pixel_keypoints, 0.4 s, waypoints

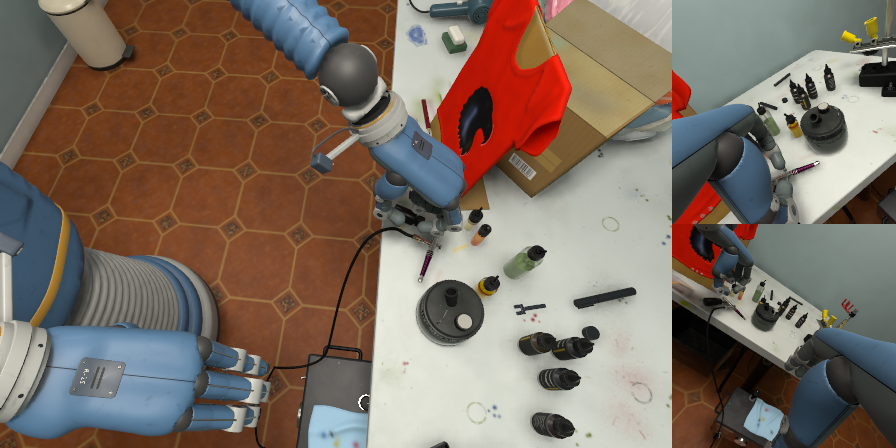R -204 210 537, 3 42 91, 99 9 -8, 154, tips 26 -17 196, 37 167 199, 7 168 200, -22 168 194. L 143 1 705, 0 52 85, -95 -26 16, 9, tips 30 -50 176, 32 -100 179, 11 -70 120, -19 -65 107. Camera 748, -3 -42 -91

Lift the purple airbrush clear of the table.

R322703500304702500418723500 L608501571588544560599548562t500500500i500500500m500500500r500500500
